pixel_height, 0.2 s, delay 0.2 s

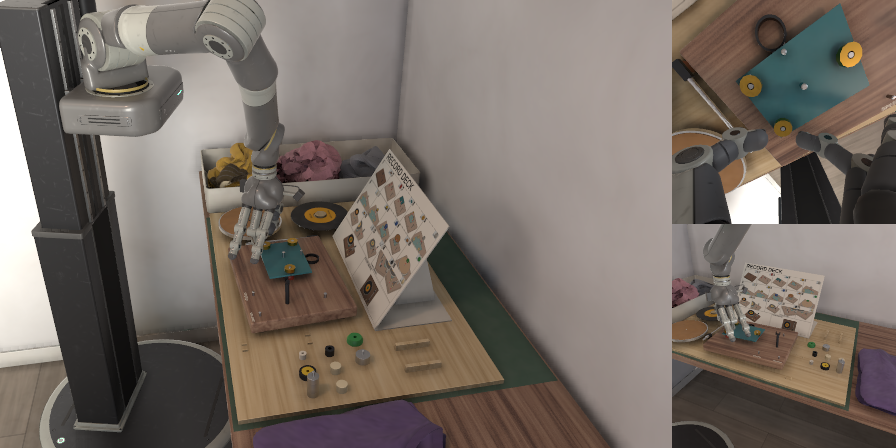R -154 858 1398, -1 100 -5, -33 -5 -94, 33, tips 0 -32 157, 30 125 157, 0 25 160, -30 121 160. Base. Camera 959, 2 50 87, 100 -3 0

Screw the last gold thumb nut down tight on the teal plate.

R264239097500500500495t500505501i500500500m500500499r500505496 B500500500
